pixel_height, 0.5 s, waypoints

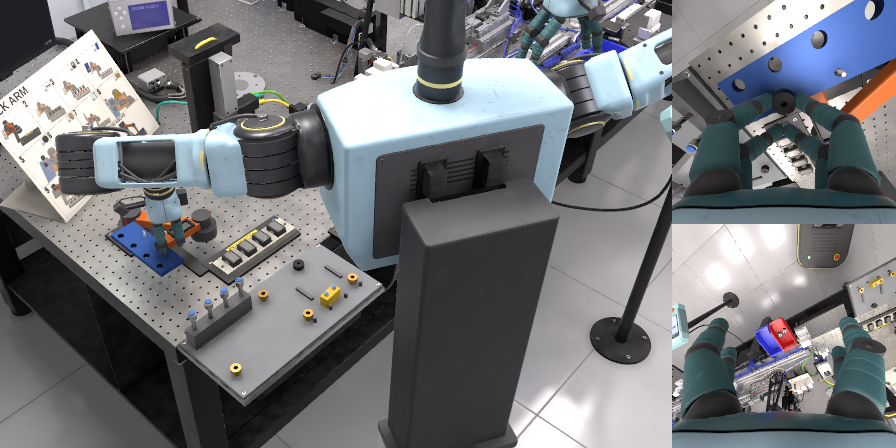R 396 683 1221, 0 100 0, -95 0 -30, 112, tips 19 -66 131, 19 66 131, -19 66 131, -19 -66 131. L -344 1068 1144, 0 100 0, -33 0 94, 18, tips 19 17 131, 19 -17 131, -19 -6 127, -19 6 128. Base. Camera 1180, 0 67 75, 100 0 0

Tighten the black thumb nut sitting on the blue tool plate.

R559052496500500500500 L165247112499641500485t501489496i500516494m500506497r500494497 B500500500
